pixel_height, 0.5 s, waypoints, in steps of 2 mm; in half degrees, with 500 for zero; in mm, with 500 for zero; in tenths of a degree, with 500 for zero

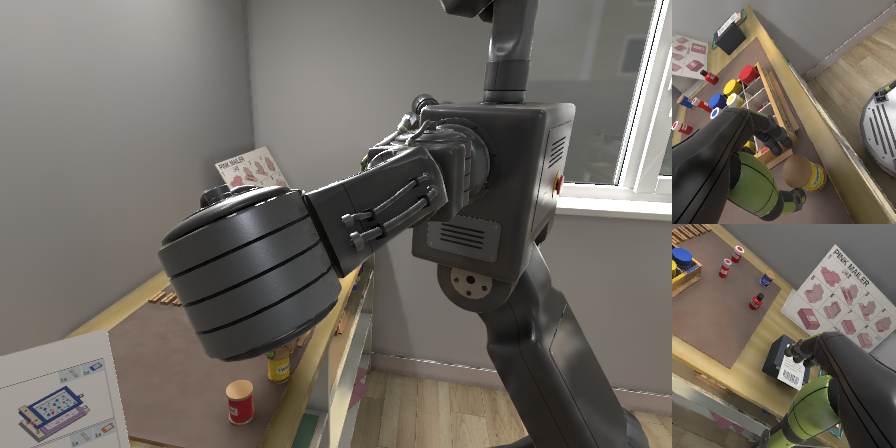R 141 251 1125, 1 100 0, -97 1 23, 96, tips 15 -12 123, 21 106 124, 4 106 125, -13 107 122, -28 104 102. L -100 415 578, 0 100 -1, -22 -1 -97, 47, tips 15 -16 124, 24 -78 126, 6 -78 126, -10 -41 66, -21 -40 59. Base. Camera 1301, 0 33 94, 100 0 0

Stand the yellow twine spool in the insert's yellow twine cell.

R383177525500500500500 L277347434501499500501t500500500i500500500m500500500r500500500l500500500
